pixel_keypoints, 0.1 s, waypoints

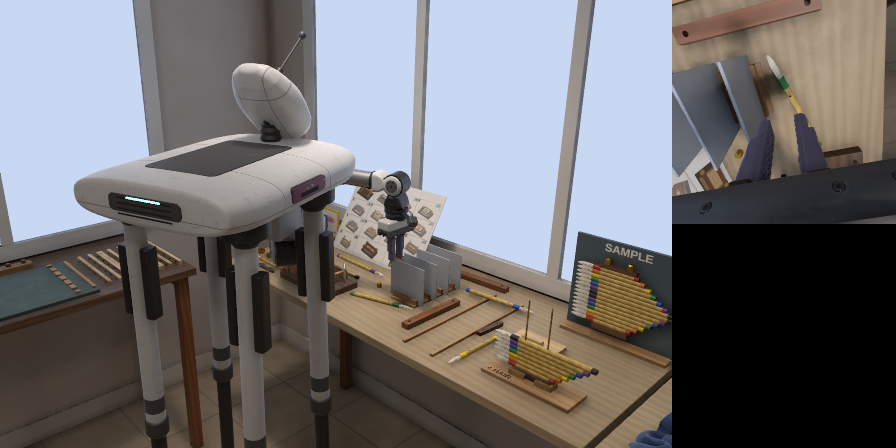R 179 94 1879, 2 94 33, -75 23 -62, 22. Base. Camera 1665, -1 -94 -33

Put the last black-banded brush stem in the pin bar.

R527479569534530562525535562 B500500500
